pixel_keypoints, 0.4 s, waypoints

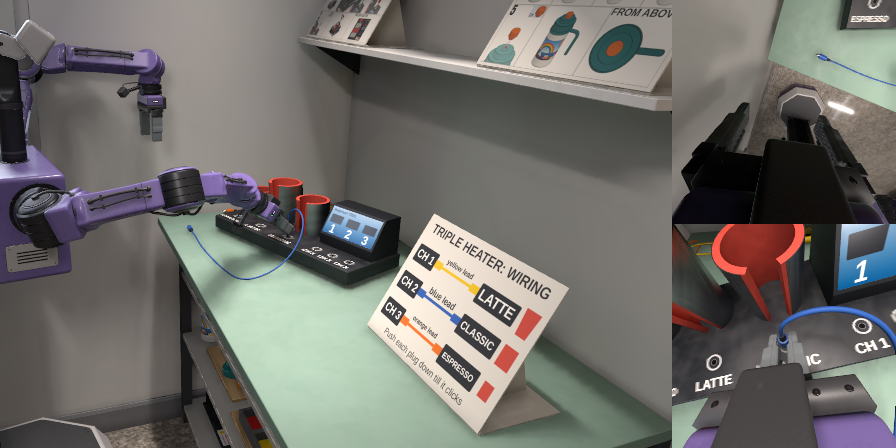R -147 10 1822, 53 49 69, 66 28 -70, 14. L -572 -278 1926, -6 94 32, 57 30 -76, 94. Base. Camera 688, 6 -94 -32

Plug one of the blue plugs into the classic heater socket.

R424483504447512501450515506 L314306500
